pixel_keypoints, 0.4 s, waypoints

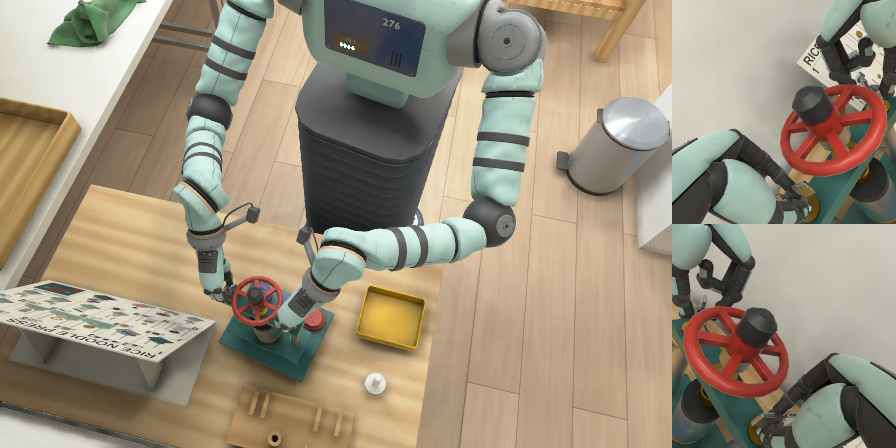R -202 122 951, 12 46 88, -14 88 -45, 5, tips 13 27 104, 13 53 105, 5 37 56. L -83 171 927, -13 37 92, 64 -68 36, 4, tips 13 -28 104, 13 -53 105, 5 -37 56. Base. Camera 1164, 1 -45 -89

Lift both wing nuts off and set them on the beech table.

R368555493392587492390601495t501511497i501490497m500501497 L457615493457631493450643495t501488496i502511497m500500498 B500500500
